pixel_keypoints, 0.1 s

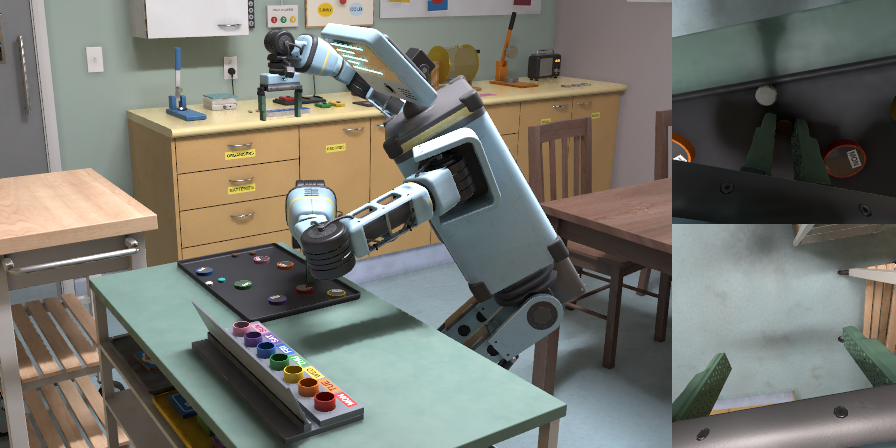R -164 -322 2298, -1 96 29, -80 17 -57, 110. L -62 128 1917, 0 96 30, 15 29 -94, 17. Base. Camera 702, 0 -96 -29

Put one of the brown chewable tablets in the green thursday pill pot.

L474504499475576501473570497
